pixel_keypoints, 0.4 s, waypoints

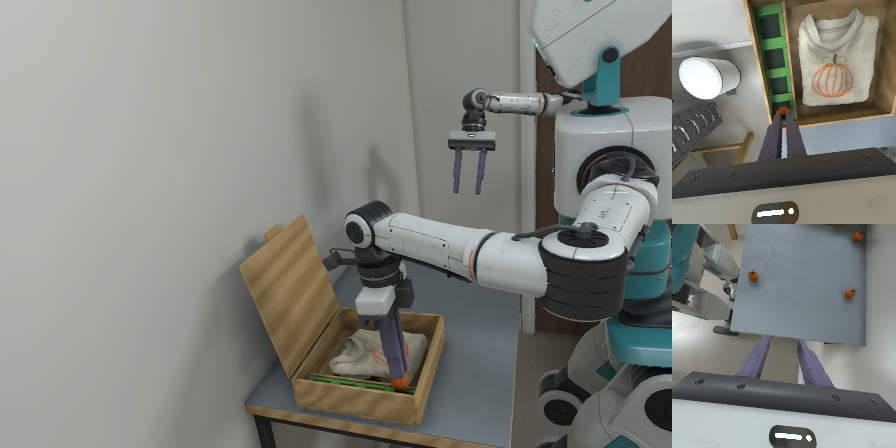R 377 -100 1397, -11 99 -2, -92 -9 39, 50. L 104 240 814, 20 93 31, 36 -37 86, 8. Base. Camera 609, -14 -93 -34

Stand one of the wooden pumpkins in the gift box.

L550634507564720504560732510 B500500500
